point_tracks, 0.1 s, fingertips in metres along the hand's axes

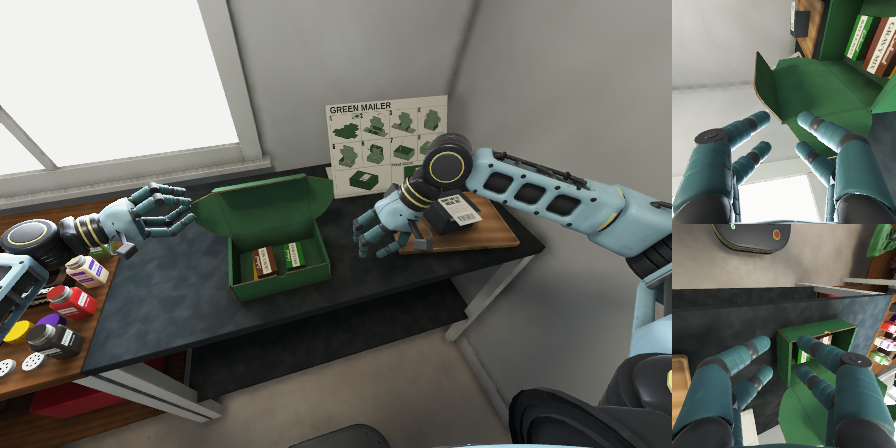R 69 43 528, -44 63 64, -86 -9 -50, 26, tips 18 -21 131, 19 21 131, -19 21 131, -19 -21 131. L -324 -39 551, 79 -34 52, -15 70 70, 27, tips 18 21 131, 19 -22 131, -19 -22 131, -19 21 131. Base. Head -15 47. Camera 612, 0 -68 -73
0: (405.3, 204.3, 0.450)
1: (377.8, 244.4, 0.539)
2: (359.9, 243.4, 0.516)
3 thumb: (0.018, -0.021, 0.131)
4 index: (0.019, 0.021, 0.131)
5 middle: (-0.019, 0.021, 0.131)
6 ring: (-0.019, -0.021, 0.131)
10: (113.2, 224.2, 0.490)
11: (185.2, 212.7, 0.568)
12: (179.5, 196.2, 0.535)
13 thumb: (0.018, 0.021, 0.131)
14 index: (0.019, -0.022, 0.131)
15 middle: (-0.019, -0.022, 0.131)
16 ring: (-0.019, 0.021, 0.131)
base: (0.000, 0.000, 0.000)
head: (-0.261, 0.820)

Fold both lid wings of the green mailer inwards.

0: (395.8, 186.7, 0.476)
1: (368.2, 224.3, 0.569)
2: (353.3, 227.1, 0.539)
3 thumb: (0.018, -0.022, 0.131)
10: (111.0, 209.2, 0.499)
11: (183.2, 207.1, 0.579)
12: (181.5, 195.1, 0.542)
14 index: (0.019, -0.021, 0.131)
15 middle: (-0.019, -0.021, 0.131)
